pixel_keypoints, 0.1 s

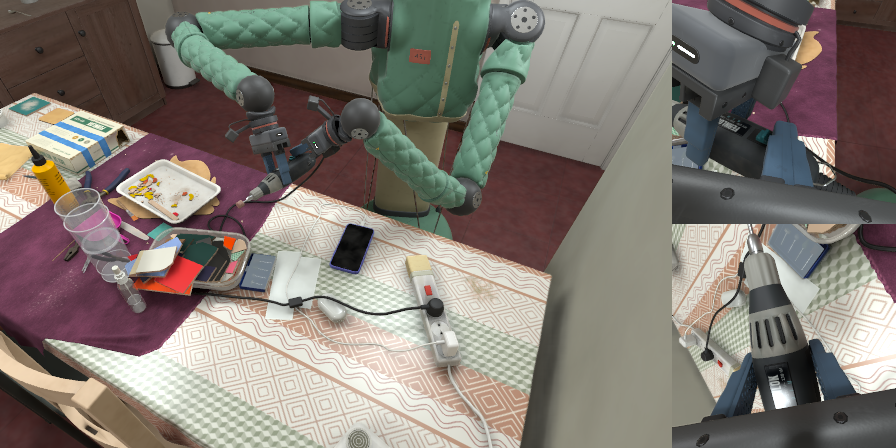R -139 -111 1016, 25 93 26, -60 -6 80, 49. L -101 -184 1032, -75 23 62, 43 -54 72, 0. Camera 847, 0 -70 -72

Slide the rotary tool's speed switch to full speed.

R430360501450430505438431497 L503353482468378483465383482
